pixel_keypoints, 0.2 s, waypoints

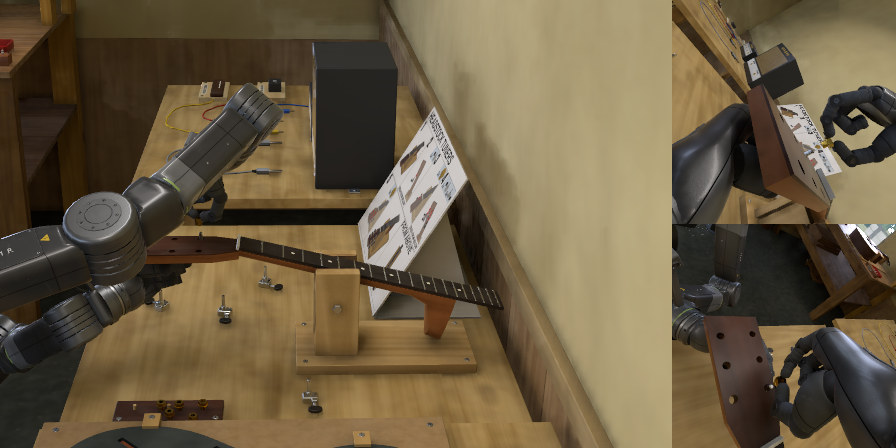R -216 -5 1646, -2 92 39, -76 -26 59, 1, tips 18 34 106, 19 57 108, 6 44 63, -10 42 56, -22 42 51. L -227 46 1662, 97 -26 0, 11 40 -91, 5, tips 15 -33 124, 16 -60 125, 7 -45 62, -10 -43 56, -22 -42 51. Base. Camera 865, 2 -92 -39

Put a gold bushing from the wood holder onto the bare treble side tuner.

R363393502369502502362497501t501508496i500492496m500500500r500500500l501499501 L288568500359544501359536498t502483494i503519492m500500501r500501500l501501500 B500500500
